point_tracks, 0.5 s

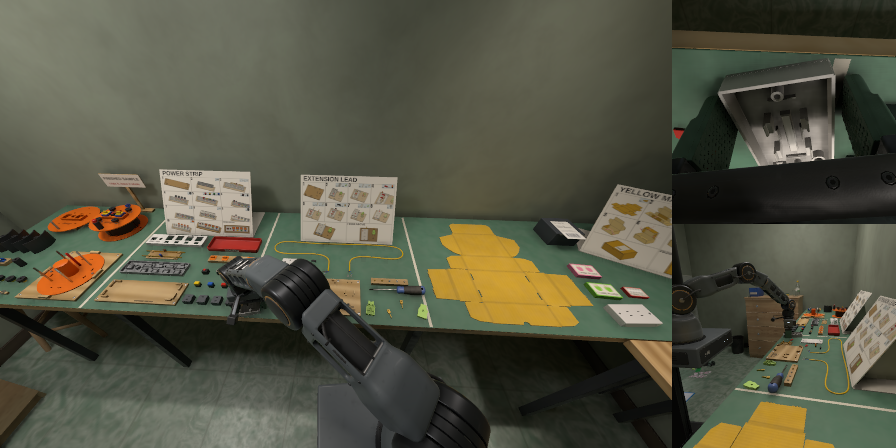R -299 284 788, 0 76 65, -99 11 -13, 84. Base. Camera 745, 0 -76 -66
0: (240.5, 283.8, 0.709)
1: (265.1, 301.3, 0.794)
2: (234.5, 306.0, 0.781)
base: (0.000, 0.000, 0.000)

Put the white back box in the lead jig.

0: (240.2, 283.1, 0.707)
1: (261.3, 301.3, 0.790)
2: (237.9, 304.8, 0.780)
